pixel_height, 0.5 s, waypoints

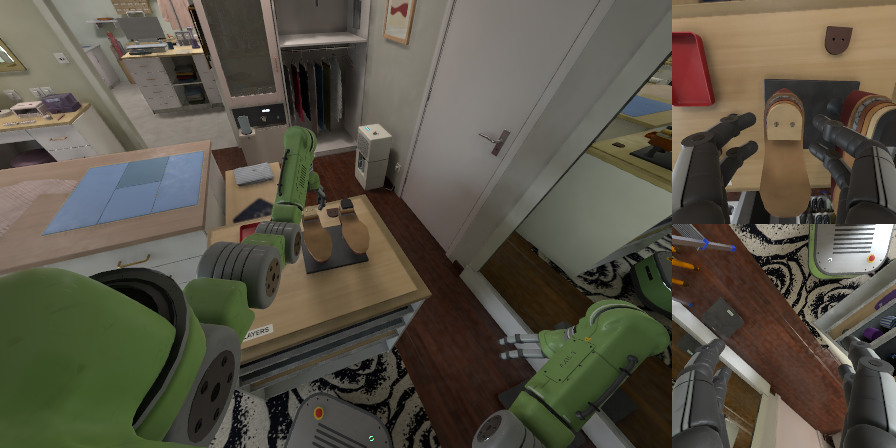R 528 682 142, 0 100 0, -94 0 34, 126, tips 18 -74 147, 18 74 147, -18 74 147, -18 -74 147. L -102 566 618, 1 100 0, 97 -1 24, 63, tips 18 40 146, 18 -39 147, -18 -39 146, -18 39 146. Base. Head 20 47. Camera 781, 0 73 68, 100 0 0

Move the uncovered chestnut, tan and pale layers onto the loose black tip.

R534359099500500500500i500500500m500500500r500500500 L309213174500499500492t500495500i500505500m500505500r500495500 B500500500
